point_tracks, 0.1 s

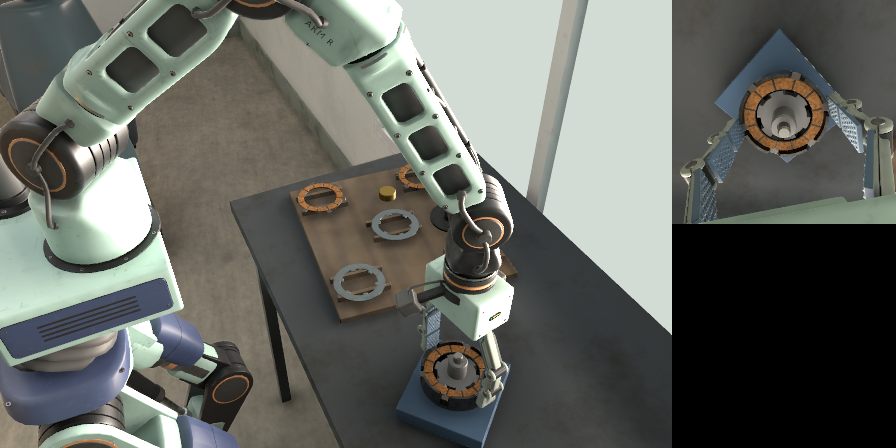R 169 199 875, 4 76 65, -56 -52 64, 102. Base. Camera 800, -5 -76 -65
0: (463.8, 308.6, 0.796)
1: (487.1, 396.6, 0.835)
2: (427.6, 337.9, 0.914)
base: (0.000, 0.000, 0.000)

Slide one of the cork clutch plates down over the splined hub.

0: (463.3, 311.2, 0.799)
1: (486.0, 398.0, 0.840)
2: (428.0, 340.7, 0.916)
